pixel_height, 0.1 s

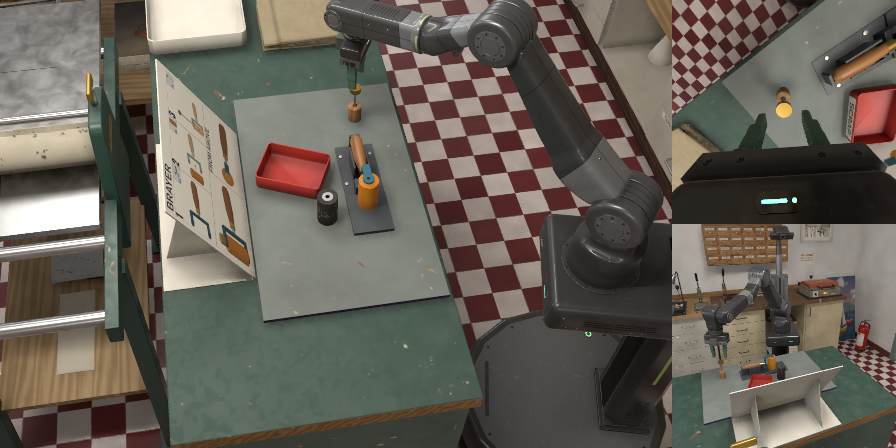R 60 1337 1446, 0 100 0, -32 0 -95, 50. Base. Camera 1492, 1 80 60, 100 -1 0

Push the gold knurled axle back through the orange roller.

R355077147500500500496 B500500500
